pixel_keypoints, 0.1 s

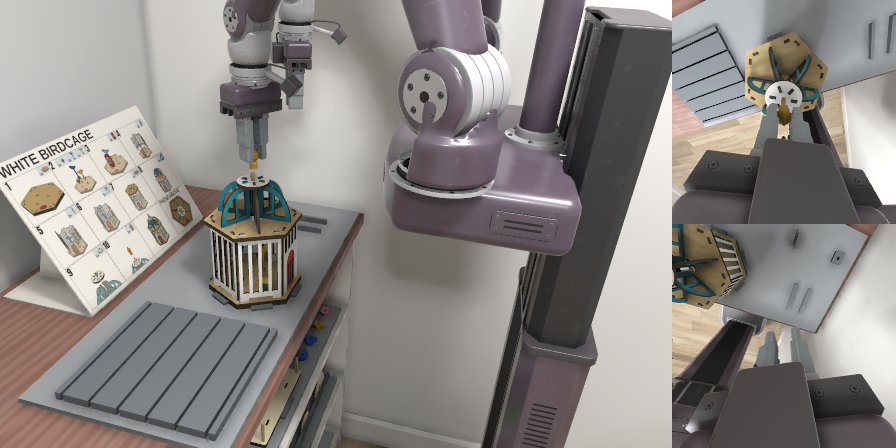R -86 -252 1133, -5 89 46, -25 -46 85, 20. L -146 -125 970, -4 89 45, 71 -30 64, 18. Base. Camera 625, 4 -89 -46

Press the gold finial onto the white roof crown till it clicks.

R458225500 L415290500421391494412394506 B500500500
